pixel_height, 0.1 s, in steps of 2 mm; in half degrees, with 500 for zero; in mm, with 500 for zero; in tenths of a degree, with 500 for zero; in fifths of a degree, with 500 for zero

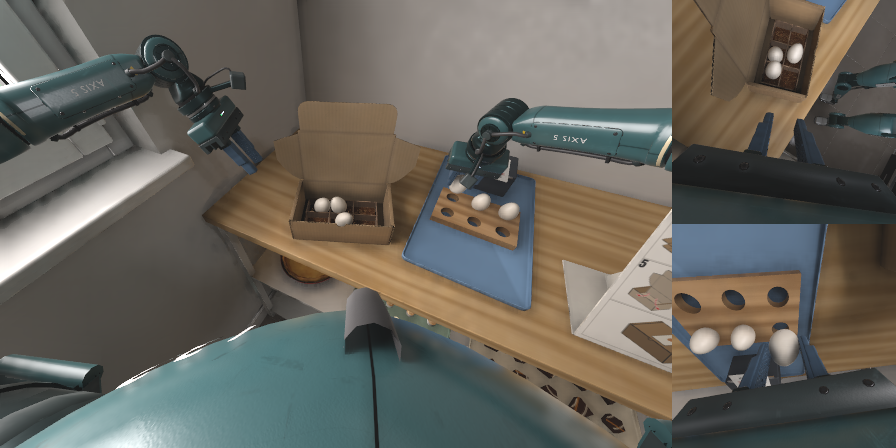R 319 412 484, 12 94 33, -94 0 33, 40. L -178 318 438, 47 88 -3, -7 0 -100, 30. Base. Head 6 50. Camera 1356, 0 77 64, 100 0 0

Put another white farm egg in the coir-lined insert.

R450184482500493500498 L252161519 B500500500
